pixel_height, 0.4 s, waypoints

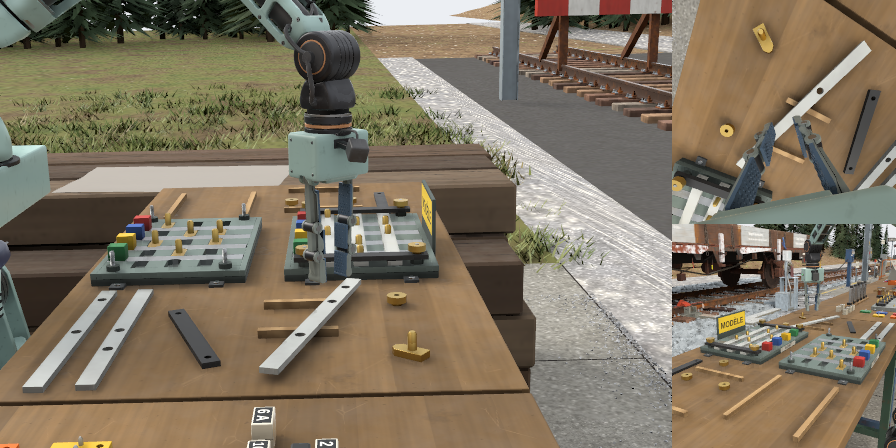R -16 347 1202, -1 100 -1, -73 -2 -68, 34. Base. Camera 439, -1 24 97, 100 2 0

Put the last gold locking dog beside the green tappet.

R406301073500477499500 B500500500
